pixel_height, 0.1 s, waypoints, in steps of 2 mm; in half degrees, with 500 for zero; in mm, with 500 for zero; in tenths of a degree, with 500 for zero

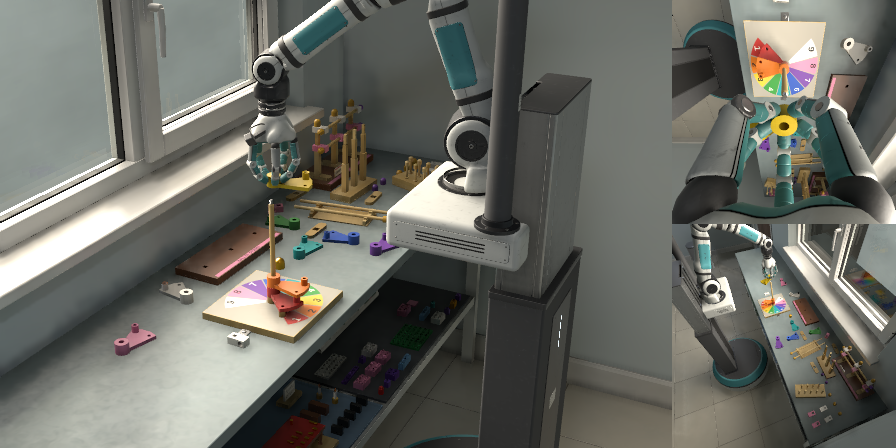R -139 803 2036, 0 100 0, -17 0 99, 26, tips 0 -21 146, 20 -7 146, 13 17 146, -12 16 146, -20 -7 146. Base. Camera 1865, 0 41 91, 100 0 0

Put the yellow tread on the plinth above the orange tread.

R271177530500496500485t500508496i491503496m492490494r506493496l510505495 B500500500
